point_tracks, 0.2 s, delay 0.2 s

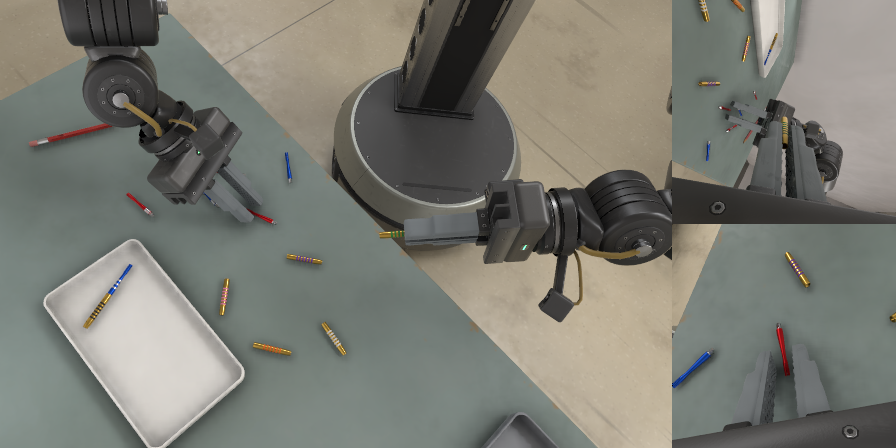R -114 -23 683, 53 59 61, -41 81 -42, 16. L 84 8 556, -99 7 12, -14 -36 -92, 6. Camera 636, 11 -42 -90
0: (180.4, 140.7, 0.609)
1: (252.9, 193.7, 0.690)
2: (239.4, 216.0, 0.675)
10: (533.6, 222.8, 0.542)
11: (415.0, 226.6, 0.544)
12: (414.9, 235.2, 0.568)

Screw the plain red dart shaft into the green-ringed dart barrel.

0: (180.5, 141.9, 0.610)
1: (250.3, 199.1, 0.688)
2: (242.9, 211.5, 0.679)
10: (533.5, 222.6, 0.541)
11: (414.9, 227.4, 0.547)
12: (414.9, 234.1, 0.565)
